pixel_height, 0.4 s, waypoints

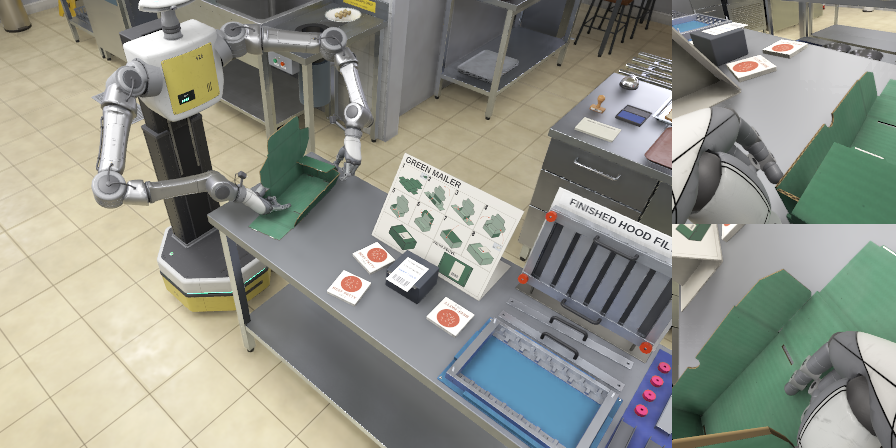R -206 1199 1449, 60 21 77, 51 65 -57, 60, tips 10 -2 134, 17 102 137, 7 47 80, -11 44 72. L 1 1193 1552, -46 88 -13, -35 -4 94, 23, tips 15 -23 122, 17 -79 123, 7 -47 80, -11 -44 71. Base. Camera 1245, 0 68 73, 100 1 0

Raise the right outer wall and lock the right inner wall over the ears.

R279197026505500504509t500502500i486524487m500500500r500502503 L337176043529503505501t500501500i500500500m500500500r500500500 B500500500
